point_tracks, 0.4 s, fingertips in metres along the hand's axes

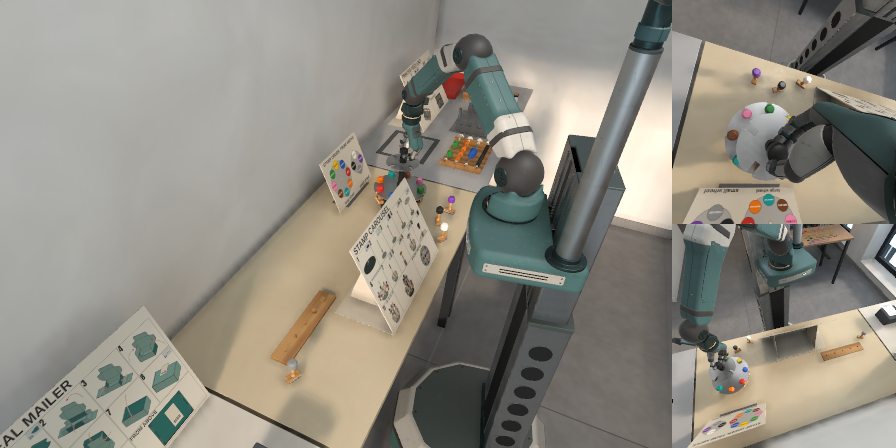R 251 -267 1811, -32 32 89, 41 89 -18, 25, tips 15 24 124, 24 64 125, 6 64 125. Base. Camera 1139, 1 -79 -61
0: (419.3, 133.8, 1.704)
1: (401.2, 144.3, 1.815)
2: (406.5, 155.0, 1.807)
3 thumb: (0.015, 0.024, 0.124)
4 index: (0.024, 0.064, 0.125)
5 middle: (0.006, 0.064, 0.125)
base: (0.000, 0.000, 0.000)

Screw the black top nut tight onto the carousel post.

0: (419.4, 133.7, 1.704)
1: (400.4, 142.7, 1.816)
2: (407.3, 156.5, 1.806)
3 thumb: (0.015, 0.017, 0.124)
4 index: (0.024, 0.072, 0.126)
5 middle: (0.006, 0.072, 0.125)
